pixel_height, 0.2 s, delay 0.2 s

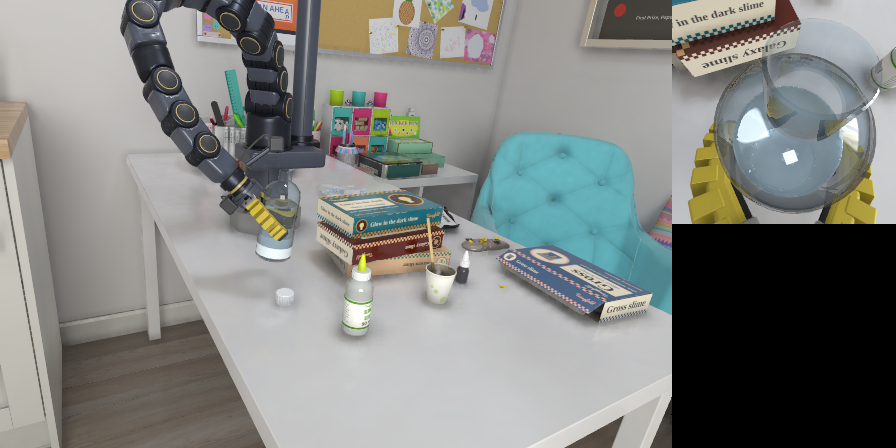R -75 276 727, 73 69 6, 10 -3 -99, 58. Camera 385, 3 35 94, 100 -9 0

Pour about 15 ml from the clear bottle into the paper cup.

R306210139494472518473
